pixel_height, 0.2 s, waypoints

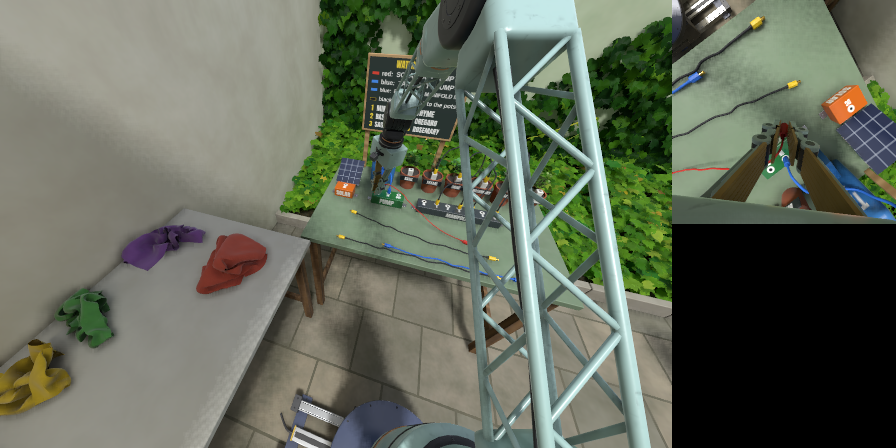R 189 637 828, -6 99 13, -46 -14 88, 14. Base. Camera 782, 0 73 69, 100 0 0

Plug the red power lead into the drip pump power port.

R376183148507493481486 B500500500
